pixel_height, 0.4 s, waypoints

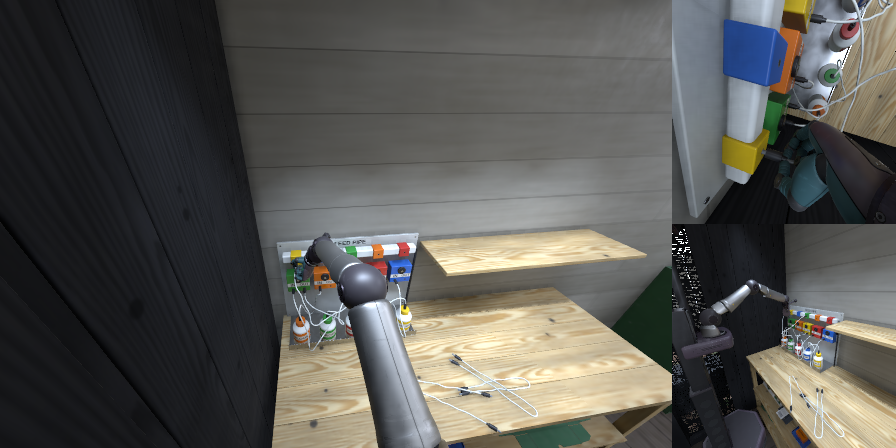R -186 612 752, -89 29 35, 33 94 4, 0, tips 19 40 103, 19 53 106, 7 44 68, -10 40 60, -21 39 54. Base. Camera 1011, 0 47 88, 100 0 0

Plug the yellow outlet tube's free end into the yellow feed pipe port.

R291266399500500500500t504523483i506476481m500501495r500502496l499502497 B500500500
